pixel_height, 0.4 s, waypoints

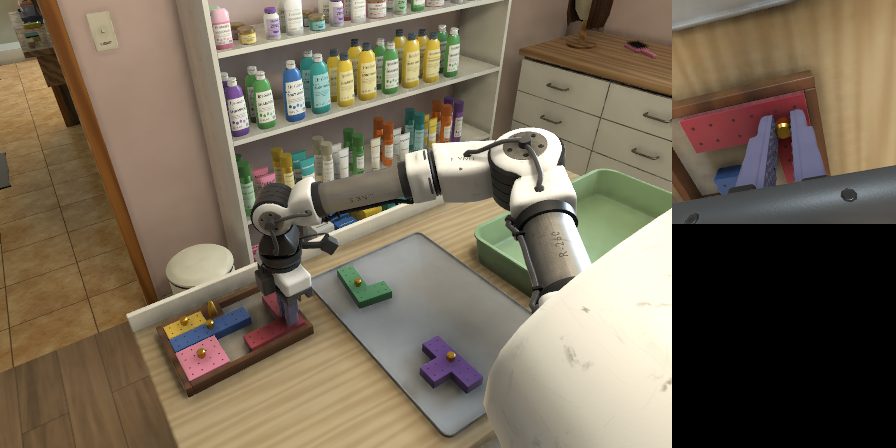R -113 625 633, -1 100 1, 55 1 -84, 13. Base. Camera 668, -3 57 82, 100 5 0

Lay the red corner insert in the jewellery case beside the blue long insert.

R288315037500500500515 B500500500
